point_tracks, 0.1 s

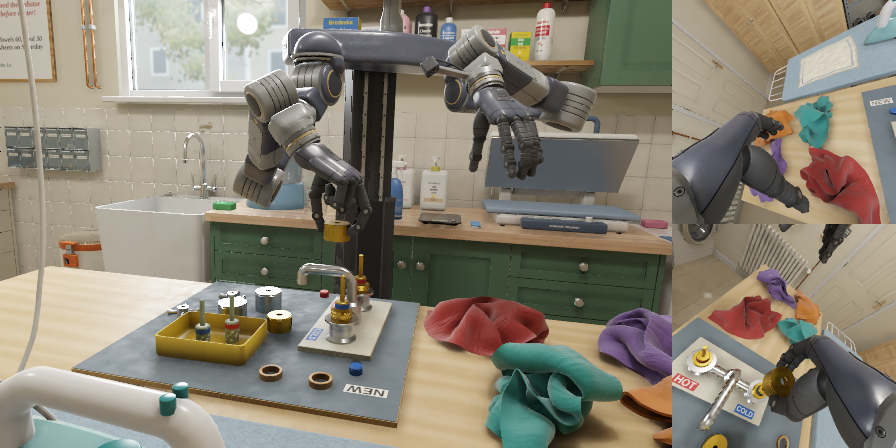R 3 3 768, -3 98 19, 96 8 -26, 37, tips 15 20 124, 24 71 125, 6 72 125, -10 42 56, -22 42 51. L 265 -95 778, -2 98 19, -28 -19 94, 96, tips 15 12 123, 21 -106 124, 4 -106 125, -13 -107 122, -28 -104 102. Base. Camera 352, 3 -98 -18
0: (339.1, 152.1, 0.745)
1: (320.6, 223.5, 0.775)
2: (353.4, 226.3, 0.760)
3: (0.015, 0.020, 0.124)
4: (0.024, 0.071, 0.125)
5: (0.006, 0.072, 0.125)
6: (-0.010, 0.042, 0.056)
7: (-0.022, 0.042, 0.051)
10: (498.5, 93.4, 0.756)
11: (472.8, 164.6, 0.833)
12: (514.3, 169.5, 0.724)
13: (0.015, 0.012, 0.123)
14: (0.021, -0.106, 0.124)
15: (0.004, -0.106, 0.125)
16: (-0.013, -0.107, 0.122)
17: (-0.028, -0.104, 0.102)
base: (0.000, 0.000, 0.000)

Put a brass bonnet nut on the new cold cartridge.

0: (344.3, 152.0, 0.723)
1: (329.6, 226.2, 0.749)
2: (355.0, 227.9, 0.741)
3: (0.016, 0.036, 0.120)
4: (0.023, 0.063, 0.124)
5: (0.006, 0.063, 0.123)
6: (-0.010, 0.044, 0.055)
10: (498.5, 93.3, 0.756)
11: (472.7, 164.5, 0.833)
12: (514.2, 169.4, 0.724)
